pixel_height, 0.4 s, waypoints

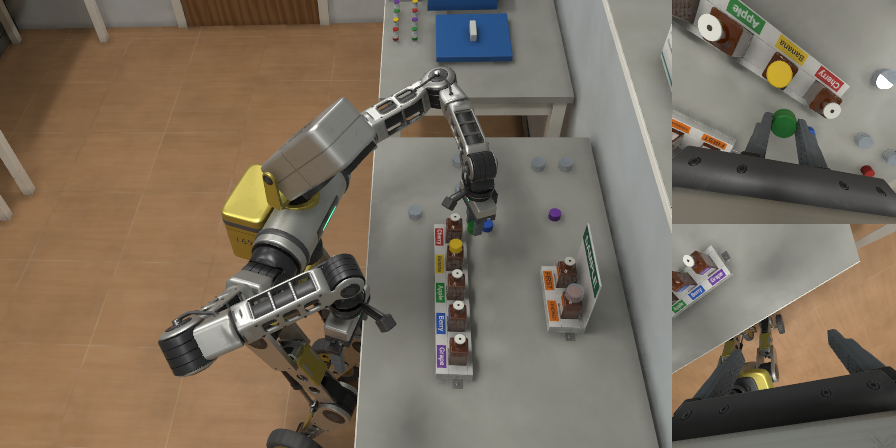R -58 1144 674, 0 100 0, -38 0 -93, 110. L 244 1325 1094, 0 100 1, -27 -1 96, 31. Base. Camera 1469, -6 76 64, 100 8 0

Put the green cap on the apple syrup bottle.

R350339326500500500500 L461253164499425500490
